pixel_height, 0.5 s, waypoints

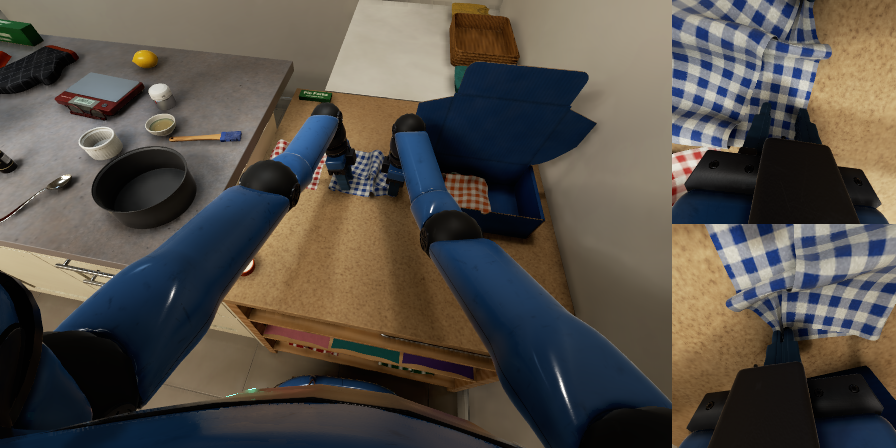R 173 687 582, -1 100 0, 32 0 95, 2. L 33 680 613, 25 97 -6, -22 0 -98, 34. Base. Head 7 56. Camera 701, 0 83 56, 100 0 0

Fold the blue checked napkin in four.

R398189028499500499503 L346180021 B500500500
